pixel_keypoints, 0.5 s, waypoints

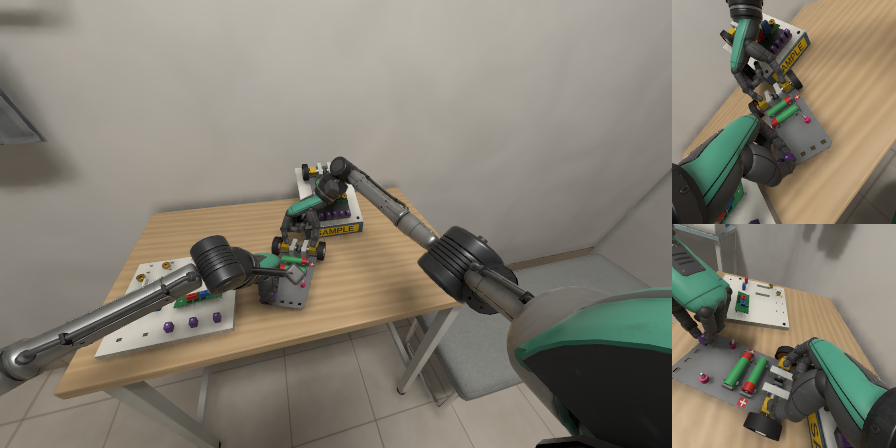R -98 46 645, -8 94 33, -99 -11 8, 37, tips 15 11 124, 15 82 125, 6 43 75, -10 40 66, -21 39 59. L -141 153 527, -2 81 59, -11 59 -80, 2, tips 15 -35 124, 16 -57 126, 6 -45 63, -10 -43 56, -22 -42 51. Base. Head -24 34. Camera 1346, 4 -78 -63

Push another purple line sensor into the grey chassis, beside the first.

R465464512470530511456527509t493505500i500499500m500500500r500501500l500500500 L428552524435613527437605516t503477491i505527488m500500500r500500501l500500501 B500500500 E501500
